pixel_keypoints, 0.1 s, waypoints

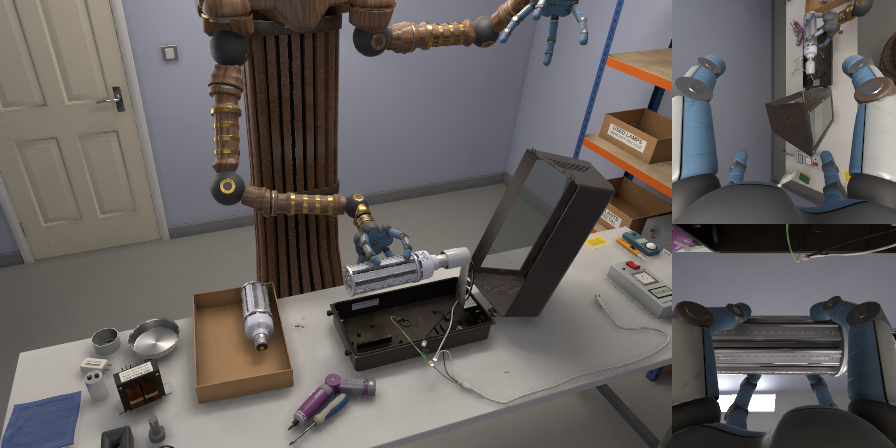R 154 133 1534, 31 68 -66, 72 -63 -30, 121, tips 0 -73 179, 66 -6 178, -5 68 178, -68 4 179. L 593 -531 1510, -33 93 -15, -83 -20 53, 195, tips 0 110 179, 110 0 179, 0 -110 179, -110 0 179. Camera 1197, 1 -83 -55

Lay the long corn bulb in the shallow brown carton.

R536524500535585498567547501t500520497i470523492m523473493r527477493 L715169500
